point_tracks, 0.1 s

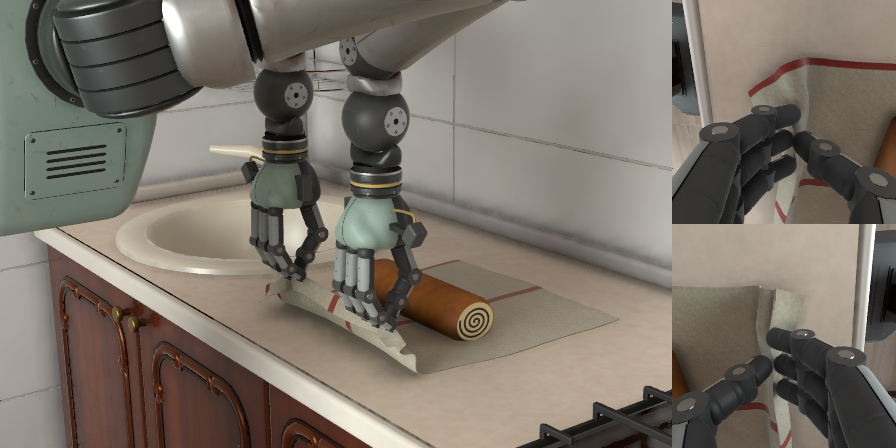R 48 106 1309, 1 97 25, -84 15 -52, 0, tips 0 -18 144, 23 -4 145, 0 0 146, -23 -1 145. L -63 57 1476, 2 97 26, 84 -15 53, 0, tips 0 16 143, 23 3 145, 0 0 147, -23 4 144. Base. Camera 519, -2 -96 -27
0: (375.2, 214.2, 1.278)
1: (382.8, 311.4, 1.314)
2: (368.7, 314.6, 1.303)
3: (0.000, -0.018, 0.144)
4: (0.023, -0.004, 0.145)
5: (0.000, 0.000, 0.146)
6: (-0.023, -0.001, 0.145)
10: (285.0, 177.7, 1.445)
11: (294.0, 264.6, 1.481)
12: (281.0, 267.3, 1.471)
13: (0.000, 0.016, 0.143)
14: (0.023, 0.003, 0.145)
15: (0.000, 0.000, 0.147)
16: (-0.023, 0.004, 0.144)
base: (0.000, 0.000, 0.000)

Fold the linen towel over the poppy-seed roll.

0: (385.1, 197.8, 1.281)
1: (392.4, 295.2, 1.317)
2: (378.5, 298.3, 1.306)
3: (0.000, -0.014, 0.142)
5: (0.000, -0.003, 0.145)
6: (-0.023, 0.000, 0.145)
10: (293.9, 161.0, 1.447)
11: (302.6, 248.3, 1.483)
12: (289.7, 250.8, 1.473)
13: (0.000, 0.013, 0.142)
15: (0.000, 0.004, 0.144)
16: (-0.023, 0.005, 0.144)
